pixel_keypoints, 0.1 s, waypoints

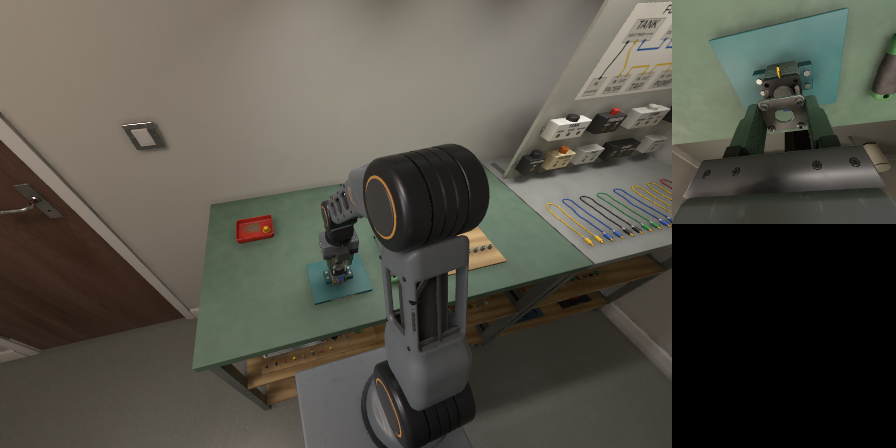R 7 102 732, 0 68 73, 97 -19 18, 48. Base. Head -15 47. Camera 714, 0 -68 -73

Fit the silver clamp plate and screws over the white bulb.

R502511513492555512511549510 B500500500 E502499
